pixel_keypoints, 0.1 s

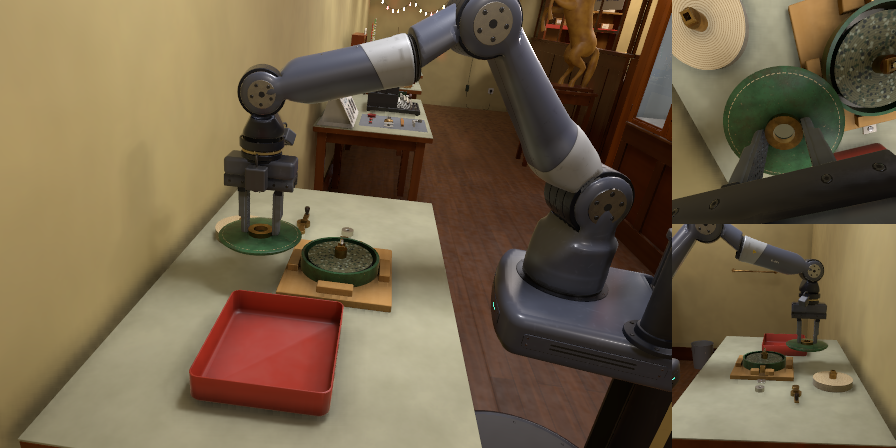R -127 2 802, -8 91 41, 99 11 -5, 41. Base. Camera 440, 8 -91 -41

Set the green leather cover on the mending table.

R404418506390516505419521506
